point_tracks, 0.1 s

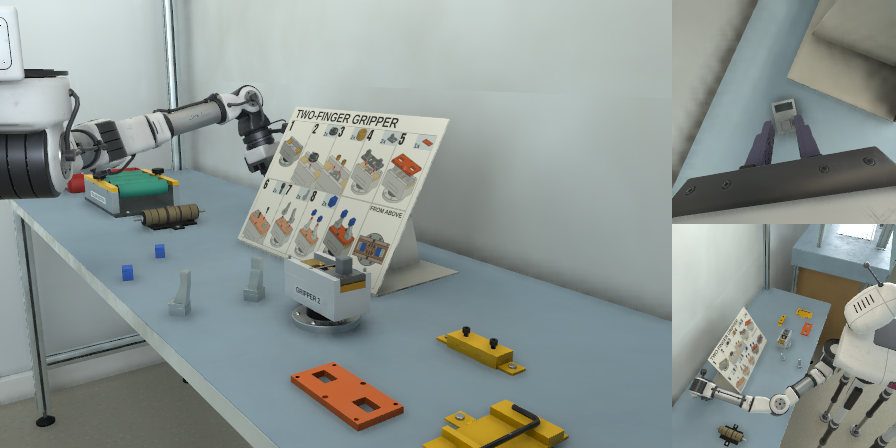R -122 -62 1431, 36 92 12, -27 23 -94, 29. Base. Camera 1141, 0 -97 -24
0: (260.9, 145.7, 1.416)
1: (284.5, 193.6, 1.454)
2: (277.0, 197.7, 1.408)
base: (0.000, 0.000, 0.000)

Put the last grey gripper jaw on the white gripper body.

0: (261.0, 147.1, 1.417)
1: (284.6, 194.9, 1.455)
2: (277.2, 199.0, 1.409)
